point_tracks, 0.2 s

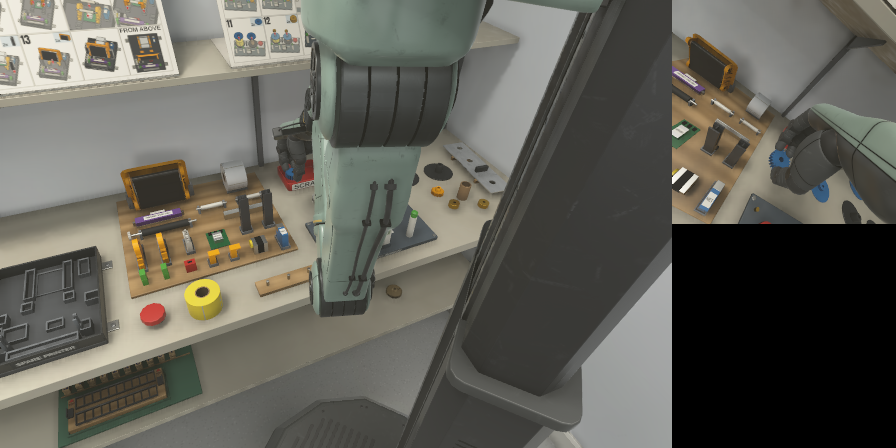R -101 -130 997, -7 74 66, -43 -62 65, 26, tips 20 34 148, 31 79 150, 8 79 149, -14 52 68. Base. Camera 747, 6 -74 -67
0: (292.9, 123.9, 0.917)
1: (296.5, 174.1, 0.982)
2: (289.5, 163.9, 1.012)
3: (0.020, 0.034, 0.148)
4: (0.031, 0.079, 0.150)
5: (0.008, 0.079, 0.149)
6: (-0.014, 0.052, 0.068)
base: (0.000, 0.000, 0.000)

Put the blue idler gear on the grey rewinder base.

0: (316.9, 120.7, 0.923)
1: (318.0, 169.2, 0.992)
2: (312.9, 162.5, 1.012)
3: (0.022, 0.052, 0.143)
4: (0.030, 0.069, 0.147)
5: (0.008, 0.071, 0.147)
